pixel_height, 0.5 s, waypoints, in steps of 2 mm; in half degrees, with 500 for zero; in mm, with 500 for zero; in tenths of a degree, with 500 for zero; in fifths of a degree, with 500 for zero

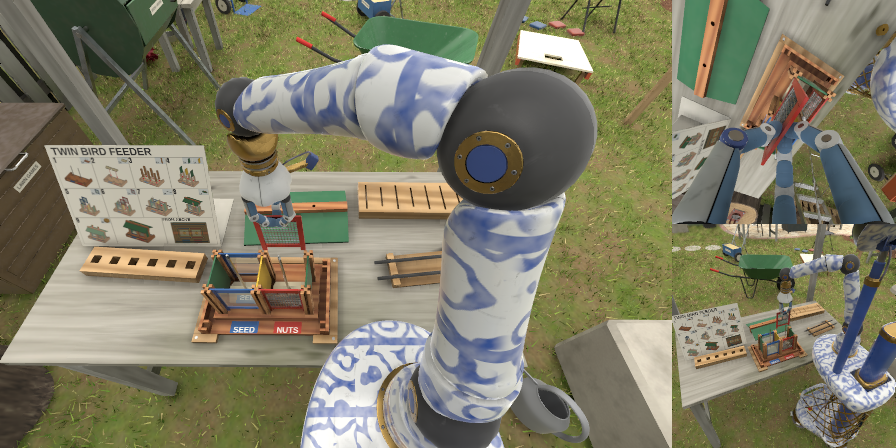R -121 490 368, 1 100 1, -1 1 -100, 0, tips 0 -10 147, 6 4 146, -5 4 146. Base. Head 0 54. Camera 1594, 0 81 59, 100 0 0

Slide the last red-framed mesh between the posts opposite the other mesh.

R276221547500500500510t500518490i482486486m520488485 B500500500 E500500
